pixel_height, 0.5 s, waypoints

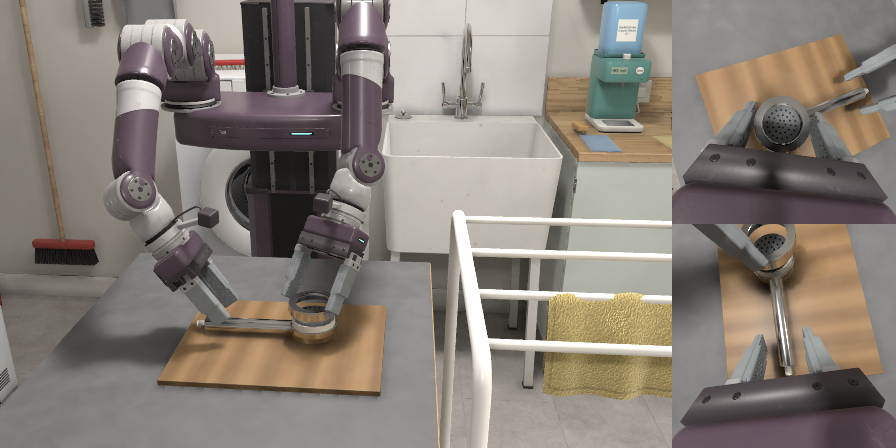R -186 518 962, 58 81 -6, -10 -1 -100, 51. L -44 496 945, -36 79 -49, -81 -1 59, 76. Base. Camera 574, 0 37 93, 100 1 0

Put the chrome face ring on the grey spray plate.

R223311044 L311301071500500500491 B500500500
